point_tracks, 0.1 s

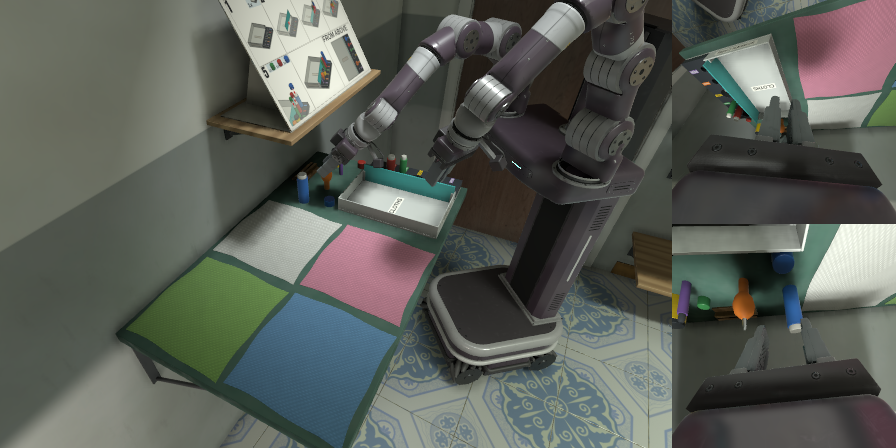R -28 -162 1115, -62 48 62, -27 61 -74, 46. L 224 -106 891, -21 52 83, -80 40 -45, 15. Base. Camera 704, -1 -77 -64
0: (352.7, 139.7, 1.040)
1: (328.4, 159.8, 1.139)
2: (321.6, 171.6, 1.090)
10: (459.5, 138.6, 0.792)
11: (429.1, 178.6, 0.883)
12: (439.7, 173.3, 0.899)
base: (0.000, 0.000, 0.000)

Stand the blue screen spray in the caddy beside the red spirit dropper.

0: (343.1, 143.7, 1.043)
1: (318.5, 163.4, 1.140)
2: (312.0, 175.3, 1.091)
10: (459.4, 138.7, 0.792)
11: (429.1, 178.7, 0.883)
12: (439.7, 173.3, 0.899)
